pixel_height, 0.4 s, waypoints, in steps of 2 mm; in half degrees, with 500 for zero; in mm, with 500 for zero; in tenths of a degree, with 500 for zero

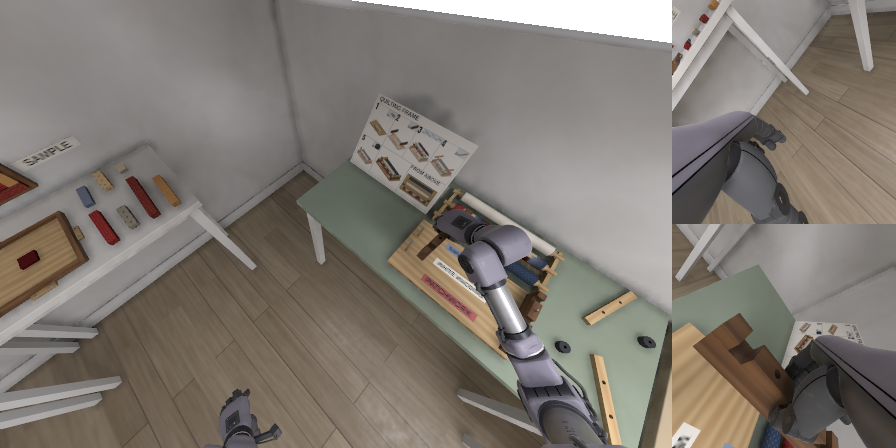R 343 632 307, 30 92 24, -64 0 77, 18, tips 15 29 124, 22 62 125, 5 62 125, -12 42 56, -28 40 51. L -250 844 -181, -1 97 -26, 58 -20 -79, 96, tips 15 12 123, 26 -105 124, 5 -106 125, -16 -106 122, -40 -102 103. Base. Camera 1597, 0 88 47, 100 0 0

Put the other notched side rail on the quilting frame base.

R444232483500500500485t503527490i499485495m500488495r500500500l500500500 L250413376500500500500 B493491569
